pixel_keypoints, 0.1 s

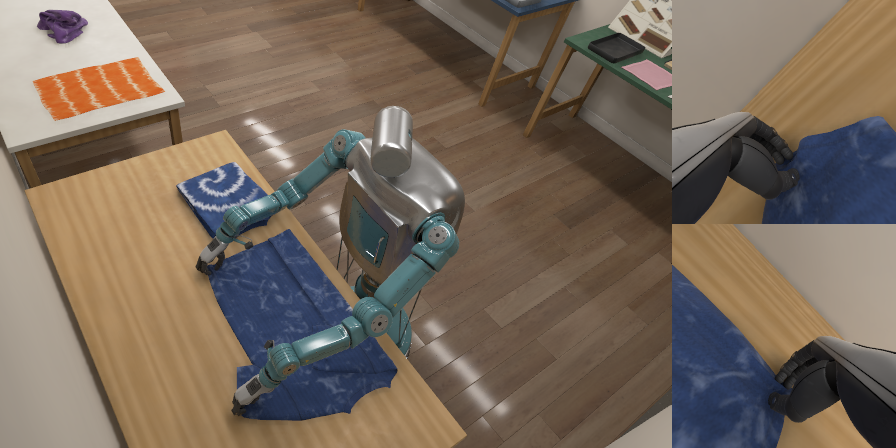R -432 159 1791, -12 66 74, -82 36 -45, 16, tips 16 34 123, 21 64 124, 4 66 124. L -257 526 1495, -12 66 74, 82 -36 45, 16, tips 15 -34 122, 21 -64 124, 4 -68 124. Base. Camera 1504, 12 -66 -75

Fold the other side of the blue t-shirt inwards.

R376534502385562504372570501t499490502i500503501m500501500 L413739502417761500408768503t500499500i500502501m500502501 B500500500
